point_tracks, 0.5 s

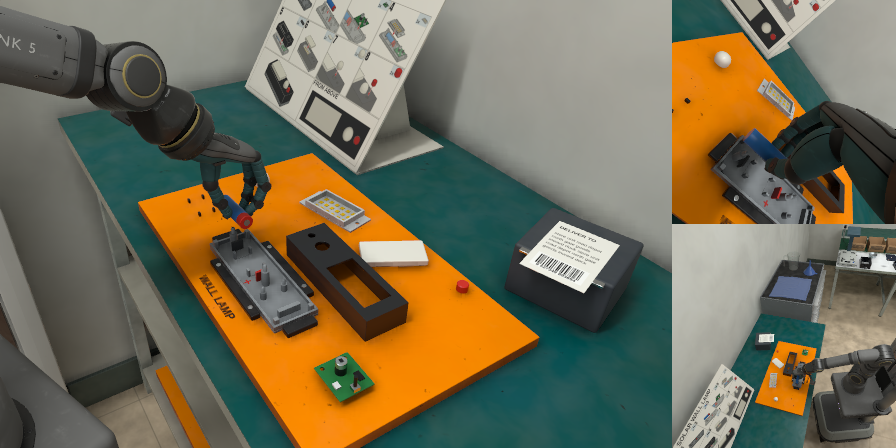R -123 -22 727, 1 84 54, 83 -30 46, 11, tips 12 27 104, 18 51 105, 3 51 105. Camera 499, 3 -81 -58
0: (225.2, 114.3, 0.662)
1: (223.9, 209.2, 0.720)
2: (247.0, 201.9, 0.735)
3: (0.012, 0.027, 0.104)
4: (0.018, 0.051, 0.105)
5: (0.003, 0.051, 0.105)

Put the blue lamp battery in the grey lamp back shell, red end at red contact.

0: (237.8, 151.0, 0.660)
1: (241.3, 242.9, 0.718)
2: (256.0, 237.8, 0.727)
3: (0.014, 0.042, 0.099)
4: (0.017, 0.039, 0.101)
5: (0.003, 0.045, 0.103)
